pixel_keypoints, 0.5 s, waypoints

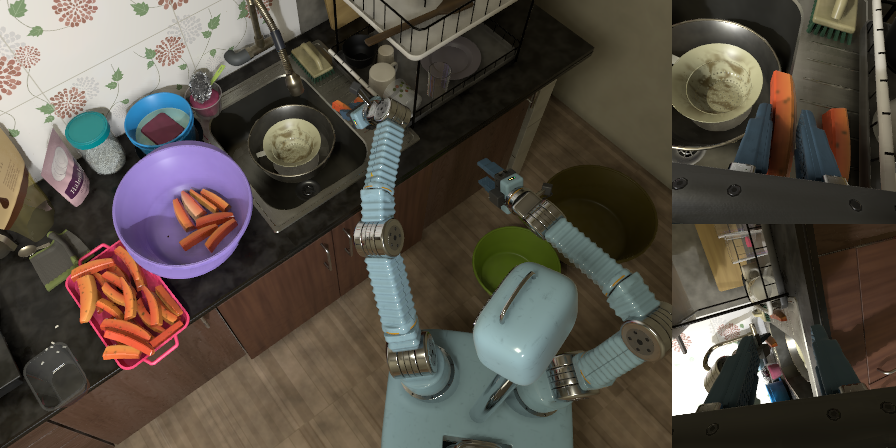R 381 -131 1483, -42 -54 73, 21 72 66, 50. L 38 -324 1663, -47 -21 86, 76 -58 28, 25. Camera 1370, -6 -48 -88

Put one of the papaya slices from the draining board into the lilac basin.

R677458500 L497366419475364422467378421
